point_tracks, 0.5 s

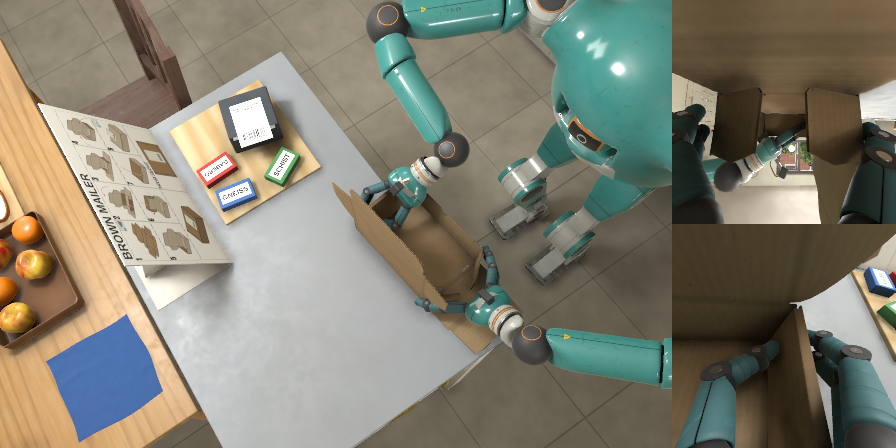R 75 -12 1288, -68 59 43, -60 -79 14, 15, tips 0 -13 141, 12 21 146, -12 18 146. L 246 110 1228, -46 -45 77, -82 55 -16, 126, tips 0 90 136, 12 -88 138, -12 -88 138. Base. Camera 2018, -8 -36 -93
0: (409.1, 183.8, 1.237)
1: (373.8, 223.9, 1.286)
2: (364.2, 211.4, 1.291)
3: (0.000, -0.013, 0.141)
4: (0.012, 0.021, 0.146)
5: (-0.012, 0.018, 0.146)
10: (489.7, 307.8, 1.136)
11: (424.5, 295.4, 1.216)
12: (479.2, 256.0, 1.240)
13: (0.000, 0.090, 0.136)
14: (0.012, -0.088, 0.138)
15: (-0.012, -0.088, 0.138)
base: (0.000, 0.000, 0.000)

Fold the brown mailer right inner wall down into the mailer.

0: (406.8, 184.6, 1.244)
1: (370.4, 221.4, 1.298)
2: (364.8, 214.3, 1.300)
3: (0.000, 0.003, 0.135)
4: (0.012, 0.001, 0.139)
5: (-0.012, 0.000, 0.139)
10: (488.9, 303.2, 1.139)
11: (422.9, 294.4, 1.217)
12: (475.1, 252.2, 1.243)
13: (0.000, 0.088, 0.137)
14: (0.012, -0.087, 0.139)
15: (-0.012, -0.087, 0.138)
